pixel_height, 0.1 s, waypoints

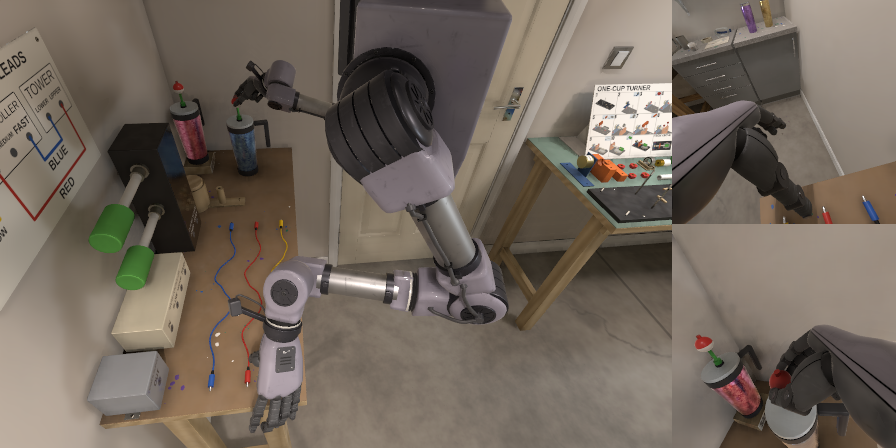R -314 527 1128, -74 67 -9, -13 -1 99, 24, tips 17 27 124, 22 66 125, 5 67 125, -12 43 56, -28 40 51. L -126 669 248, -39 92 4, -24 -14 96, 96, tips 15 12 123, 26 -105 124, 5 -106 125, -16 -106 122, -40 -102 103. Base. Camera 813, 2 70 72, 100 -3 0

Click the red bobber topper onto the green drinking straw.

R237102277499500499486t501527490i499487496m500486494r500500500l500499501 L256390145500500500500 B500500500
